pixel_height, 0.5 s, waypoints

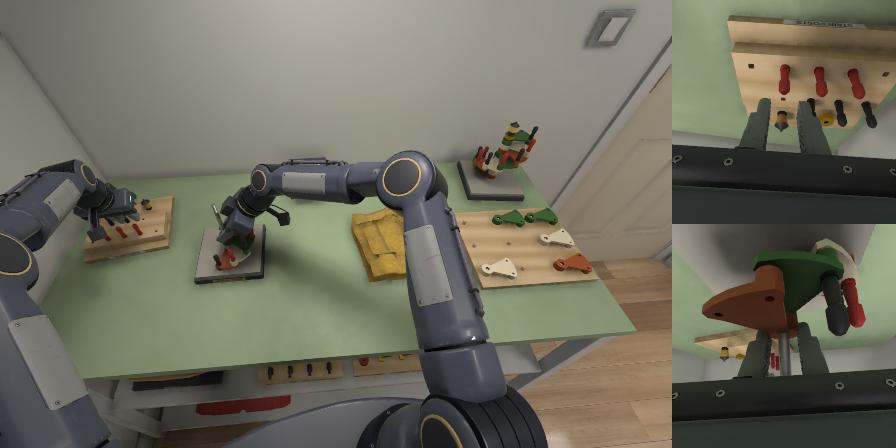R -280 632 513, -65 76 -3, 4 0 -100, 25. L -531 623 556, -9 91 39, -98 0 -22, 25. Base. Head -15 49. Camera 728, 0 76 65, 100 0 0

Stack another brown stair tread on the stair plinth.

R222232096500500500515 L132223079 B500500500
